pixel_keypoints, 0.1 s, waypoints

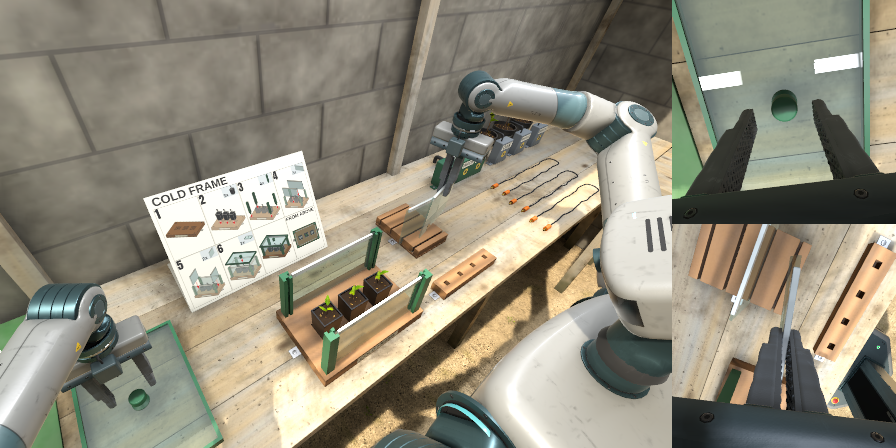R 285 -91 900, -7 74 67, 79 45 -41, 5. L -386 309 640, -8 74 67, 80 -36 49, 58. Base. Camera 1612, 7 -74 -67

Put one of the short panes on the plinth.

R618384454600446455607449462 L271698499317725499272762499 B500500500
